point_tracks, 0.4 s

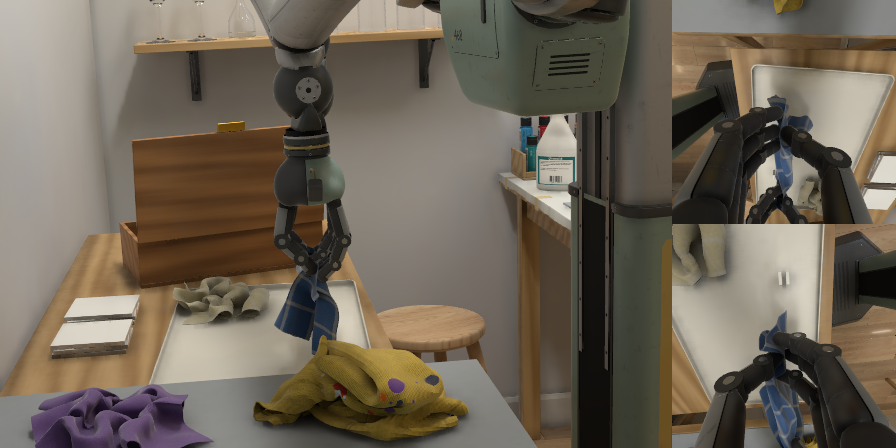R -32 46 1570, 4 98 21, 100 -5 4, 0, tips 0 -10 145, 23 -3 144, 0 7 148, -23 -7 143. L -28 55 1408, 6 98 21, -100 7 -3, 0, tips 0 5 142, 23 -10 147, 0 -11 146, -23 -10 147. Base. Camera 511, -5 -98 -22
0: (309.7, 173.6, 1.545)
1: (306.8, 254.4, 1.570)
2: (320.4, 253.7, 1.571)
3: (0.000, -0.010, 0.145)
4: (0.023, -0.003, 0.144)
5: (0.000, 0.007, 0.148)
6: (-0.023, -0.007, 0.143)
10: (307.7, 174.7, 1.383)
11: (306.0, 264.8, 1.408)
12: (321.1, 263.8, 1.408)
13: (0.000, 0.005, 0.142)
14: (0.023, -0.010, 0.147)
15: (0.000, -0.011, 0.146)
16: (-0.023, -0.010, 0.147)
base: (0.000, 0.000, 0.000)

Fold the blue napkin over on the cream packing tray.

0: (314.1, 173.9, 1.545)
1: (313.7, 254.7, 1.570)
2: (327.3, 253.5, 1.571)
3: (0.000, 0.005, 0.137)
4: (0.023, -0.004, 0.143)
5: (0.000, -0.008, 0.142)
10: (312.5, 174.4, 1.382)
11: (313.5, 264.5, 1.408)
12: (329.0, 263.0, 1.408)
13: (0.000, -0.001, 0.139)
15: (0.000, -0.002, 0.142)
